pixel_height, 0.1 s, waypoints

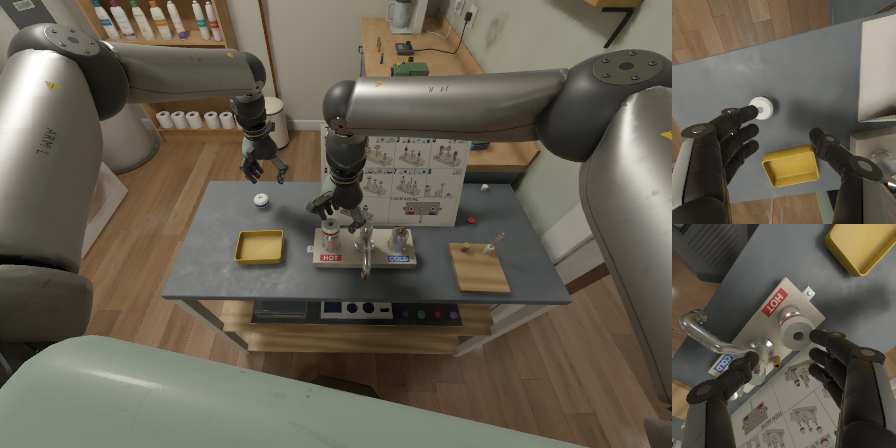R 13 519 403, -3 100 5, -72 -6 69, 58, tips 0 -38 145, 23 37 147, 0 37 147, -23 36 147. L -201 546 583, 0 100 1, 96 0 -29, 58, tips 0 39 145, 23 -37 146, 0 -37 147, -23 -37 146. Base. Head 11 53. Camera 677, 0 80 60, 100 0 0

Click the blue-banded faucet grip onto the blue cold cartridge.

R351218159498501499499t500500500i500501500m500500500r500501500 L265177121500500499501t500500500i500500500m500500500r500500500 B500500500
